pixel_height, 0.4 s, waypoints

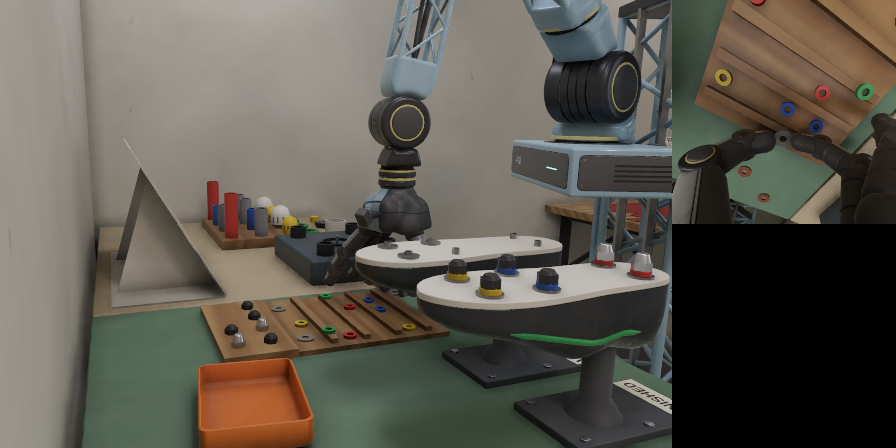R 100 281 920, 0 100 0, -75 0 66, 17, tips 0 -22 158, 30 115 164, 0 18 160, -30 113 167. Camera 316, 0 18 98, 100 -1 0

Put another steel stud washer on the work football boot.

R416255105500499500485t500502498i500491506m500496498r500499500
